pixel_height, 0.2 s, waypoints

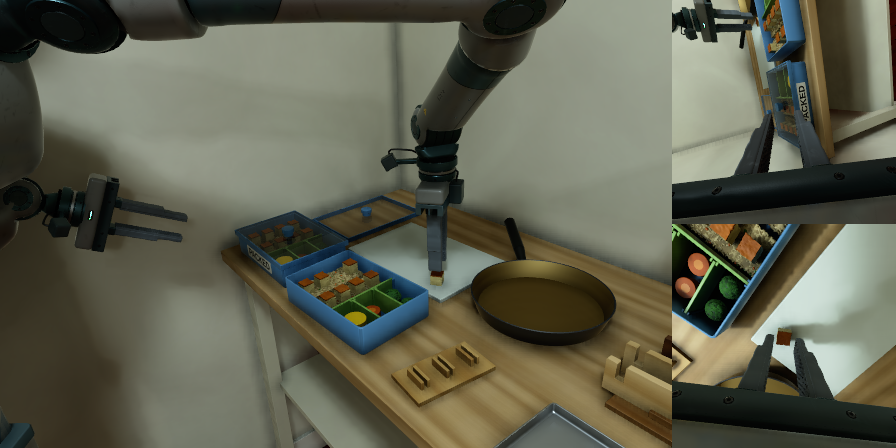R 152 450 803, 0 100 0, 39 0 92, 30. L -338 355 840, 82 44 37, -39 89 -22, 30. Base. Camera 512, -4 41 91, 100 9 0

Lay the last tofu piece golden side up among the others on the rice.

R436270037500501500500 L177226157 B500500500
